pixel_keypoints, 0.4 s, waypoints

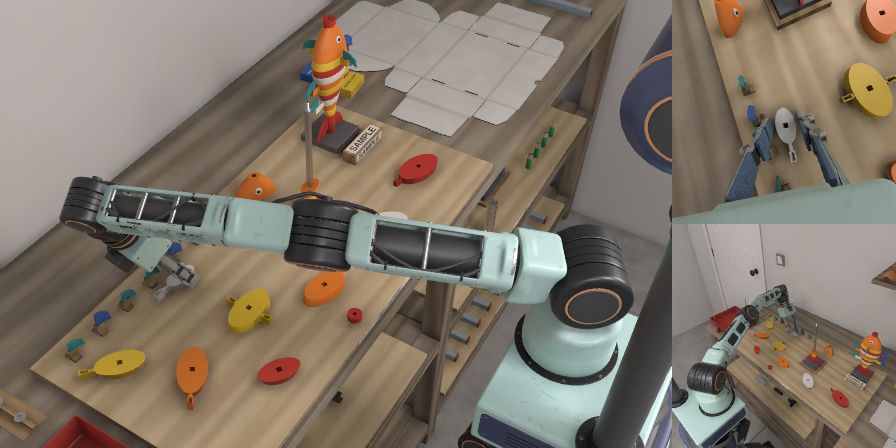R -274 80 1456, 30 38 87, 76 45 -46, 43. Base. Camera 1121, 0 -71 -70

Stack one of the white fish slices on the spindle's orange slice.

R308530500333557498352576503 B500500500
